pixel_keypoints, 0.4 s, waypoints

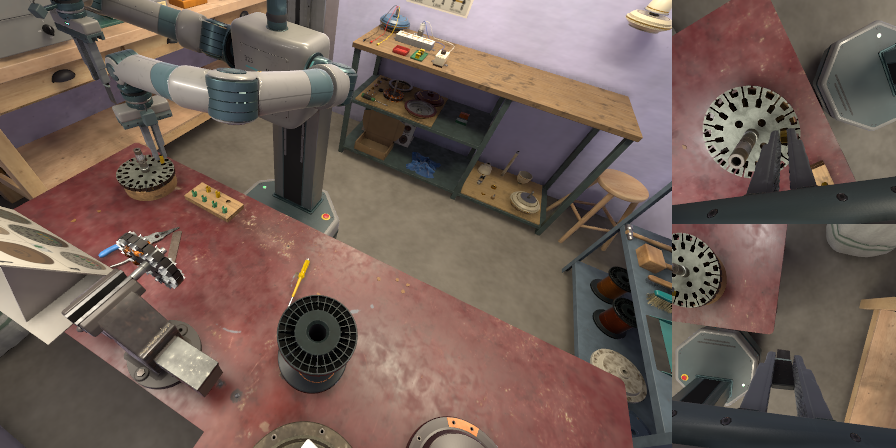R -729 -455 959, -13 64 75, -88 -43 21, 25. L -545 -217 957, -12 65 75, 72 -47 52, 11. Base. Camera 747, 13 -65 -75

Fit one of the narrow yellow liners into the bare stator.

R247216500270282501261277499 L312344505328394502321398507 B500500500
